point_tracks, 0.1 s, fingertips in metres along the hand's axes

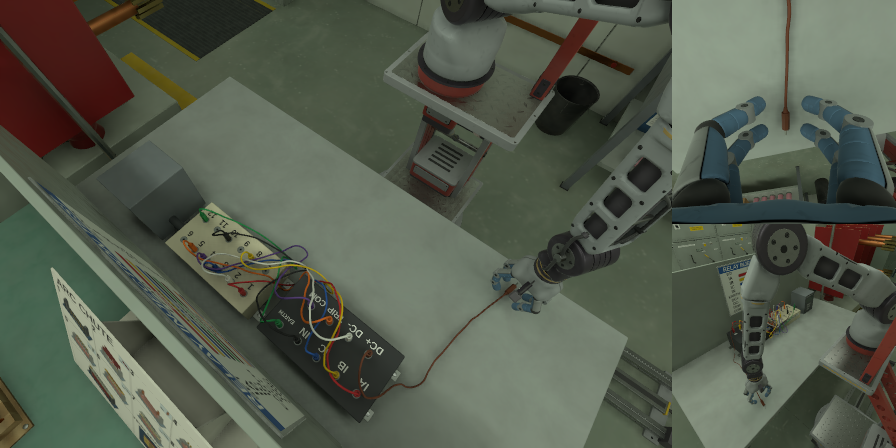R 416 159 803, -1 46 89, -60 -72 36, 39, tips 19 -28 147, 18 28 146, -18 28 146, -18 -28 146. Base. Camera 830, 1 -45 -89
0: (539.1, 274.0, 0.696)
1: (521.4, 300.3, 0.792)
2: (501.7, 280.5, 0.814)
3 thumb: (0.019, -0.028, 0.147)
4 index: (0.018, 0.028, 0.146)
5 middle: (-0.018, 0.028, 0.146)
6 ring: (-0.018, -0.028, 0.146)
base: (0.000, 0.000, 0.000)

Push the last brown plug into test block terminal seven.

0: (537.3, 274.2, 0.703)
1: (518.8, 299.2, 0.800)
2: (501.6, 281.8, 0.819)
3 thumb: (0.019, -0.023, 0.147)
4 index: (0.018, 0.024, 0.146)
5 middle: (-0.018, 0.024, 0.146)
6 ring: (-0.018, -0.024, 0.146)
